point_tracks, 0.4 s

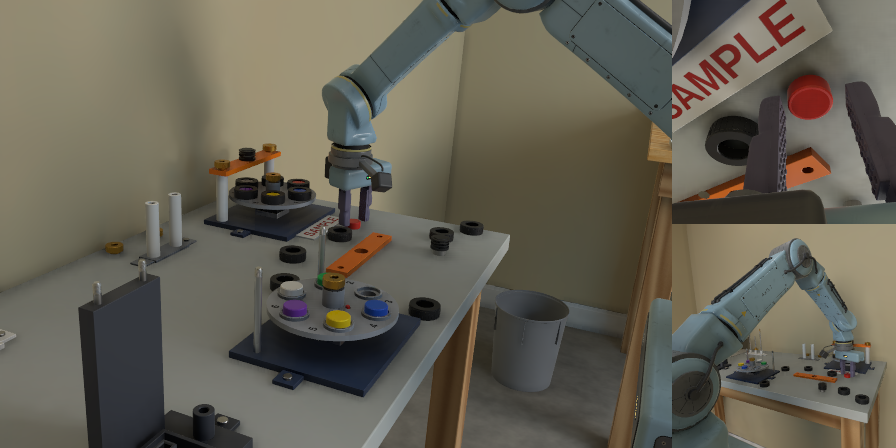R 18 -11 1115, -5 94 33, 74 -19 65, 33. Base. Camera 367, 5 -95 -32
0: (350.4, 143.9, 1.075)
1: (333.8, 219.5, 1.098)
2: (357.7, 213.5, 1.133)
base: (0.000, 0.000, 0.000)

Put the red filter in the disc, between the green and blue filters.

0: (351.1, 144.8, 1.076)
1: (337.2, 219.6, 1.103)
2: (355.7, 214.9, 1.130)
